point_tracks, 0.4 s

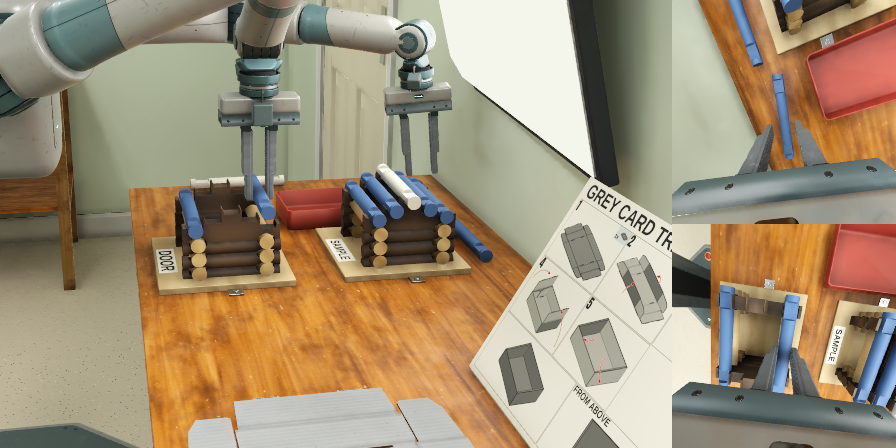R -129 -55 1643, -2 95 33, 97 -5 22, 23. L 172 -114 1973, 8 94 33, -100 9 0, 40. Base. Camera 620, 2 -94 -33
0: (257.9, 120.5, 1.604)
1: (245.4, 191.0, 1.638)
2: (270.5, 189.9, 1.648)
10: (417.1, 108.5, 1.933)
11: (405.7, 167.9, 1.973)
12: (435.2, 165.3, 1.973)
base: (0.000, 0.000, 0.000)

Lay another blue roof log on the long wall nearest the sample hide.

0: (258.0, 129.1, 1.609)
1: (252.2, 198.9, 1.646)
2: (264.0, 198.3, 1.650)
10: (418.4, 124.8, 1.944)
11: (407.1, 183.6, 1.984)
12: (436.3, 181.0, 1.984)
